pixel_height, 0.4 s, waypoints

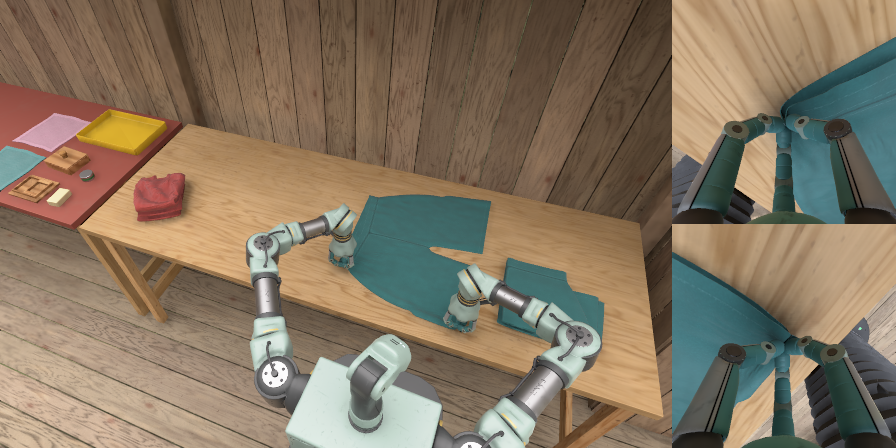R 348 1200 659, 0 100 -1, -37 -1 -93, 0, tips 0 -8 143, 8 5 143, -7 1 142. L -9 1203 908, 0 100 0, 37 0 93, 0, tips 0 11 144, 5 -4 142, -5 -3 142. Base. Camera 1226, -2 74 67, 100 3 0

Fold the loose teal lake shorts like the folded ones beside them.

R458323048503500499520t500519487i473485478m525489479 L341263036504500498520t500479487i476515480m523513480 B500500500
